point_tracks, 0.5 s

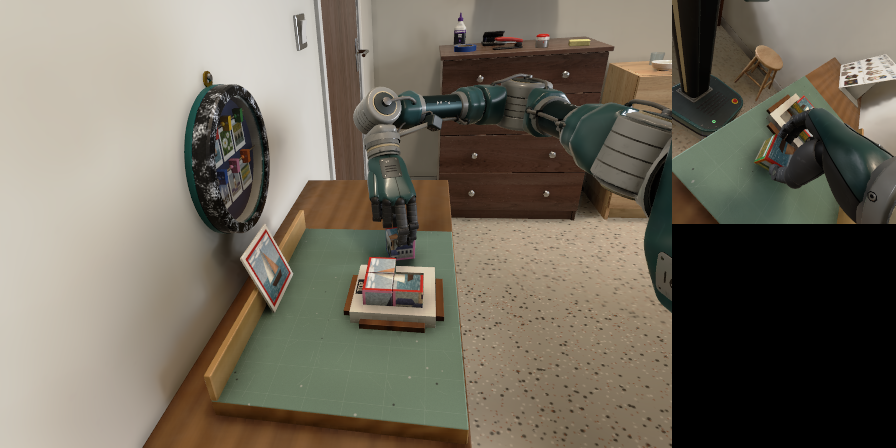R 118 14 787, 8 88 47, 12 46 -88, 40, tips 15 18 124, 23 73 125, 6 73 125, -10 40 63, -21 40 57. Camera 478, -8 -88 -47
0: (399.1, 169.0, 0.730)
1: (395.8, 223.0, 0.814)
2: (404.3, 238.9, 0.761)
3: (0.015, 0.018, 0.124)
4: (0.023, 0.073, 0.125)
5: (0.006, 0.073, 0.125)
6: (-0.010, 0.040, 0.063)
7: (-0.021, 0.040, 0.057)

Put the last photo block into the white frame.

0: (408.8, 148.5, 0.642)
1: (408.4, 213.2, 0.719)
2: (410.1, 226.6, 0.679)
3: (0.016, 0.031, 0.122)
4: (0.023, 0.066, 0.124)
5: (0.006, 0.065, 0.123)
6: (-0.010, 0.041, 0.058)
7: (-0.021, 0.041, 0.054)
